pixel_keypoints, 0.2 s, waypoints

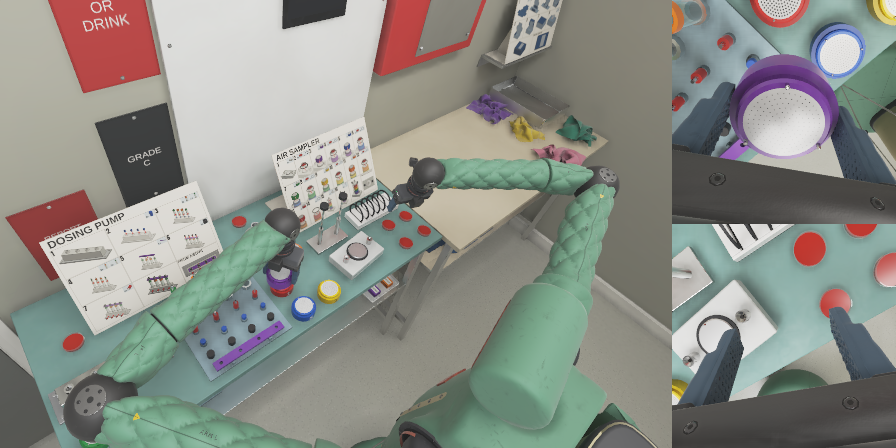R 212 -60 1336, -22 39 89, 93 -19 32, 70. L -155 140 1146, -12 65 75, 94 32 -13, 75. Base. Camera 1152, 12 -65 -75

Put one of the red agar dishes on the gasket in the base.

R584444526560479519581468523 L445534500458581500429566499 B500500500
